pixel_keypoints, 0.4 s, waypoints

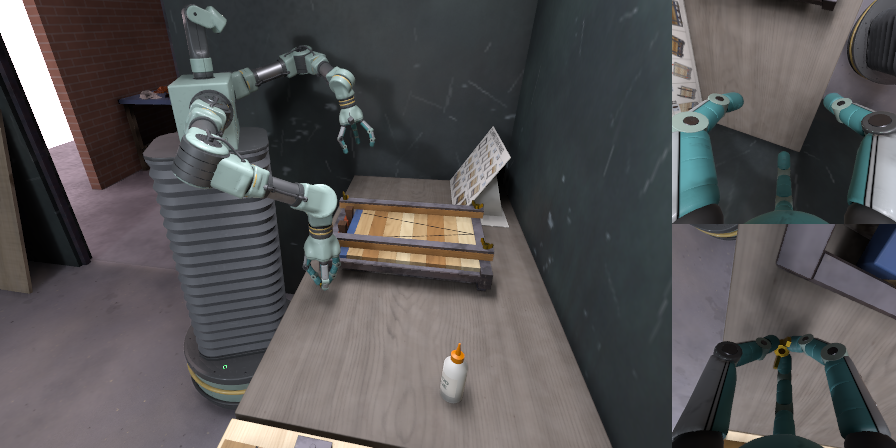R -32 155 999, 3 88 48, 93 15 -34, 12, tips 0 -15 146, 10 5 145, -13 8 146. L 87 -308 1450, 27 86 43, -84 43 -32, 100, tips 0 58 147, 51 -29 146, -50 -29 147. Base. Camera 663, -3 -88 -48

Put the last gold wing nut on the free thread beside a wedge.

R487464531486522527493523532t500512494i487493493m515490491 L513335500507390499535372501t500500500i500500500m499500500 B500500500
